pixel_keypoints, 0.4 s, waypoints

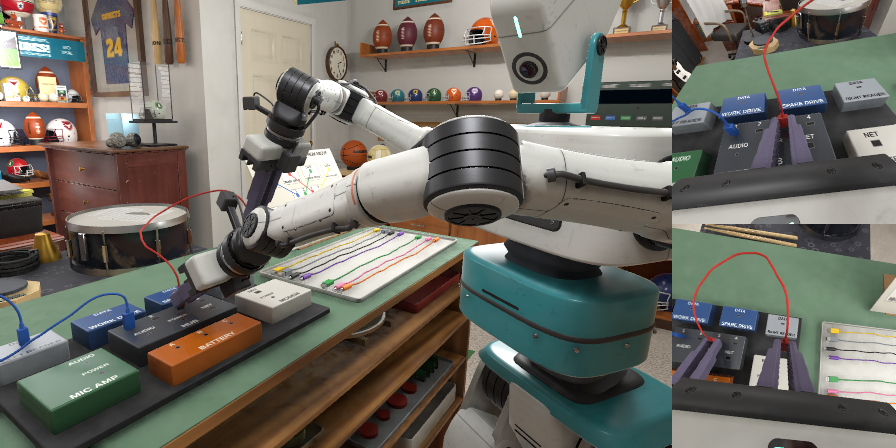R -161 -19 884, -38 80 47, 59 -18 79, 12. L -261 125 775, -66 44 61, 59 -19 78, 15. Base. Camera 380, 1 -97 -23

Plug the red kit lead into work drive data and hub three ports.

R436406500413486505421483495 L383580505354615497344621512 B500500500
